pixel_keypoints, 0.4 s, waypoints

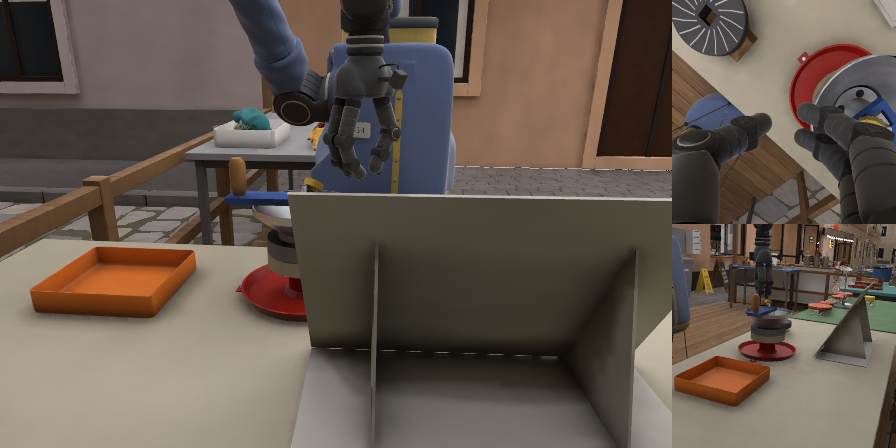R 49 -103 844, 2 95 31, -80 20 -57, 25, tips 0 -24 176, 15 23 178, -15 23 178. Base. Camera 1185, 0 -95 -32

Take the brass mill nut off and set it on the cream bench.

R519281509539389483504392491t500491500i500510500m500510500 B500500500
